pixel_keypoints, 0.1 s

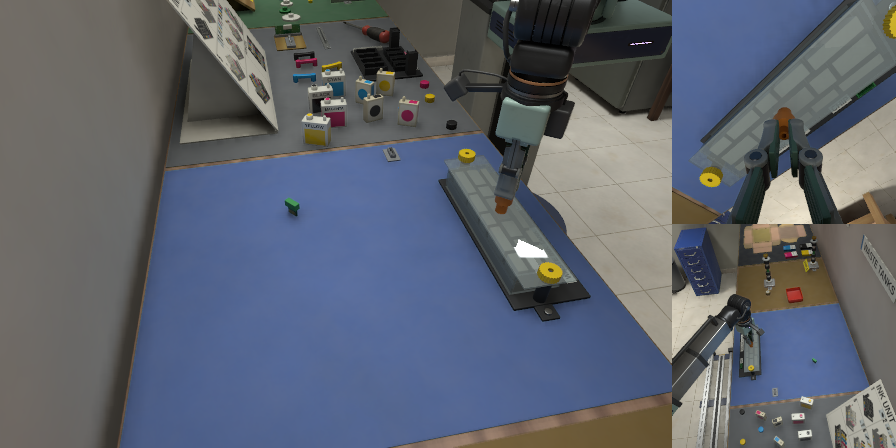R 235 -55 637, 3 75 66, 51 -58 64, 8. Base. Camera 480, -2 -75 -66

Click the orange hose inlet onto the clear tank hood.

R690327508666452510670438505
